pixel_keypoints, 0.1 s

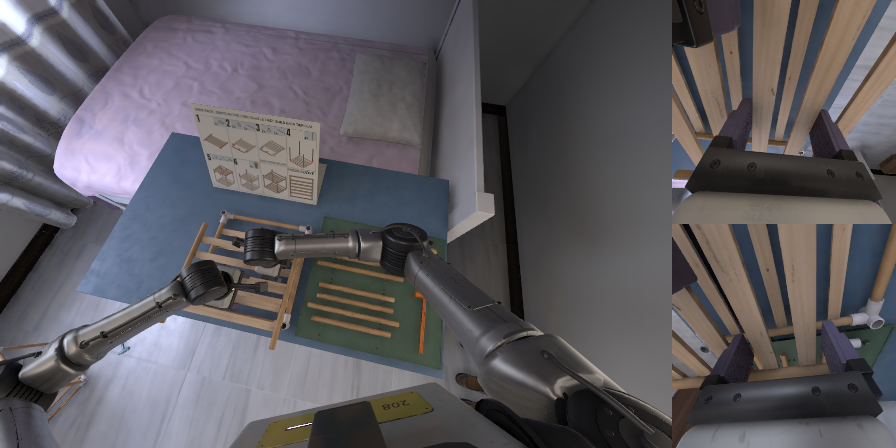R -171 117 673, 0 36 93, 20 -91 36, 84. L -284 188 643, 0 36 93, -20 91 -35, 70. Base. Camera 783, 0 -36 -93

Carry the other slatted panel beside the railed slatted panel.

R431542500440573511445541490 L380589499396617502405575497 B500500500
